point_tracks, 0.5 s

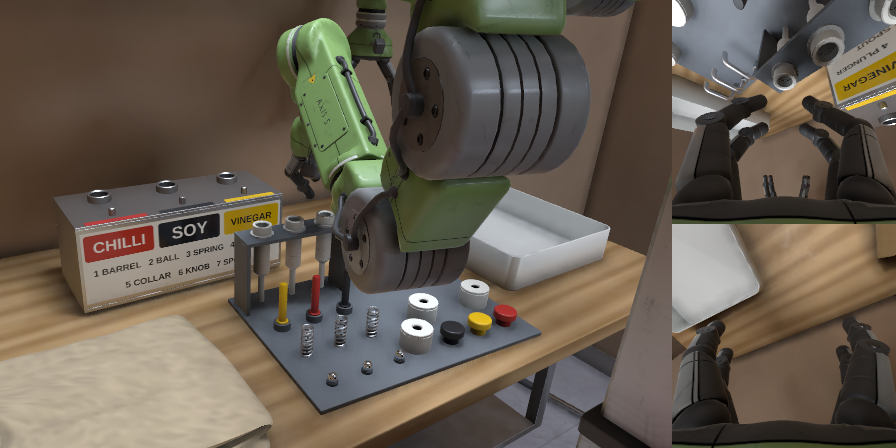R 58 -251 1231, -7 92 39, -97 2 -22, 126, tips 18 -74 147, 18 74 147, -18 74 147, -18 -74 147. L -11 -61 942, 6 59 80, -97 -15 19, 38, tips 18 27 146, 18 -27 146, -18 -27 146, -18 27 146. Base. Camera 501, 6 -92 -39
0: (368.0, 41.8, 1.185)
1: (396.4, 102.6, 1.248)
2: (328.5, 101.0, 1.215)
3: (0.018, -0.074, 0.147)
4: (0.018, 0.074, 0.147)
5: (-0.018, 0.074, 0.147)
6: (-0.018, -0.074, 0.147)
10: (322.0, 130.7, 0.846)
11: (310.5, 182.3, 0.948)
12: (345.9, 187.3, 0.937)
13: (0.018, 0.027, 0.146)
14: (0.018, -0.027, 0.146)
15: (-0.018, -0.027, 0.146)
16: (-0.018, 0.027, 0.146)
base: (0.000, 0.000, 0.000)

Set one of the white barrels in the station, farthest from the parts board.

0: (368.1, 41.6, 1.185)
1: (396.5, 102.4, 1.247)
2: (328.6, 100.8, 1.215)
10: (321.4, 148.8, 0.855)
11: (313.0, 198.4, 0.956)
12: (342.2, 202.6, 0.947)
13: (0.018, 0.020, 0.146)
14: (0.018, -0.020, 0.146)
15: (-0.018, -0.020, 0.146)
16: (-0.018, 0.020, 0.147)
